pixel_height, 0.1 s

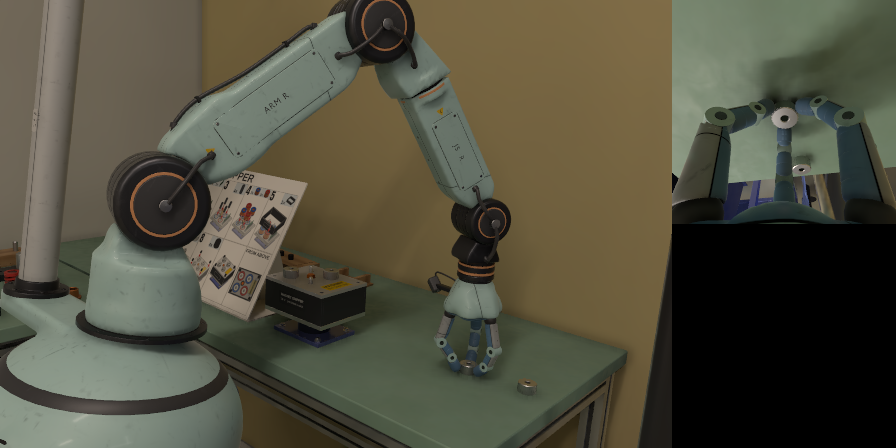R 244 456 1022, 1 100 0, 99 -1 12, 28, tips 0 -20 147, 20 11 146, -19 12 146. Base. Camera 472, 1 22 98, 100 -5 0

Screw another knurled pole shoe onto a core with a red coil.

R467362016500500500484t500506498i494497498m506496497 B500500500
